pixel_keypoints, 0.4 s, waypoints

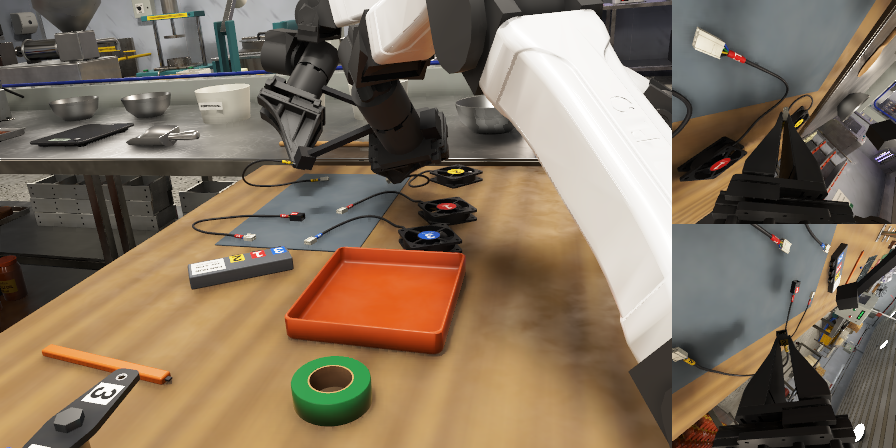R -56 -97 866, -40 85 -35, 1 -37 -93, 12. L 85 -68 836, 42 43 80, 4 -89 45, 5. Camera 275, -9 -93 -35

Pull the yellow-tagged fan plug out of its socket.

R494315497464416495463407505 L525359502556419502556437504
